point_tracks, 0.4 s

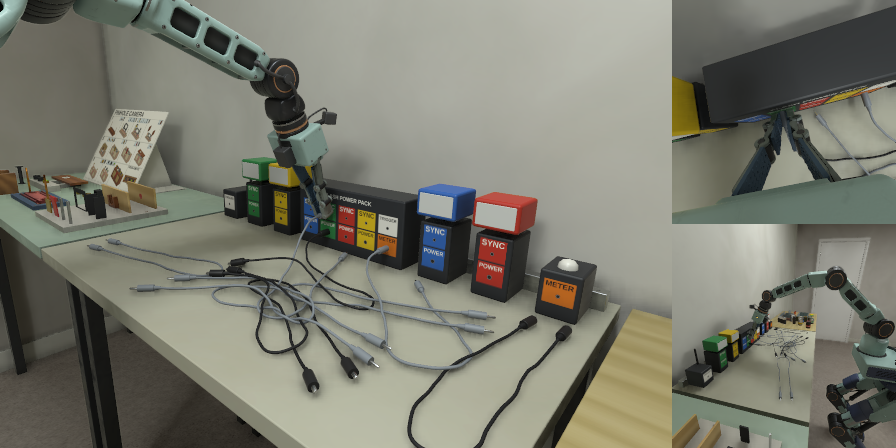R -30 -35 918, 28 78 56, 74 20 -64, 10. Base. Camera 312, 2 -96 -27
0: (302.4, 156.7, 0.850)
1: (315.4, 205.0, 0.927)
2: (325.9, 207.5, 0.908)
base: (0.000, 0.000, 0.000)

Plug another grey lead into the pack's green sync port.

0: (301.3, 156.7, 0.850)
1: (312.8, 204.7, 0.930)
2: (327.1, 208.0, 0.903)
